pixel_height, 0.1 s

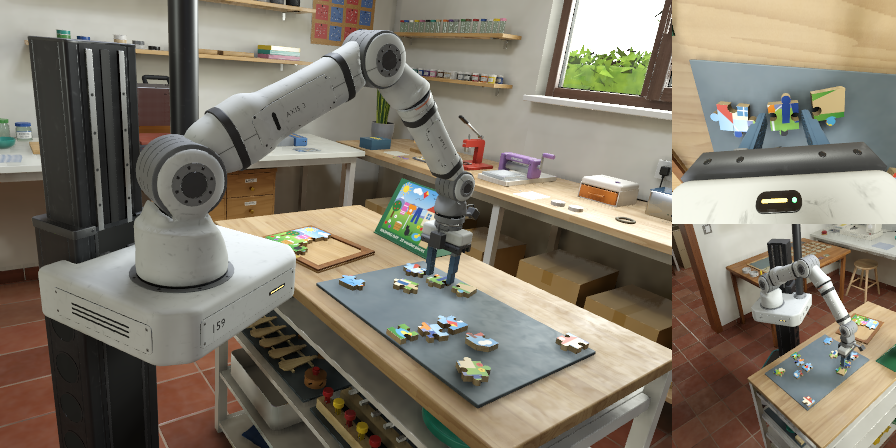R 290 474 1114, -1 100 0, 68 0 -74, 50. Base. Camera 507, 2 31 95, 100 -8 0

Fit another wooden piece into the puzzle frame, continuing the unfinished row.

R439275029 B500500500
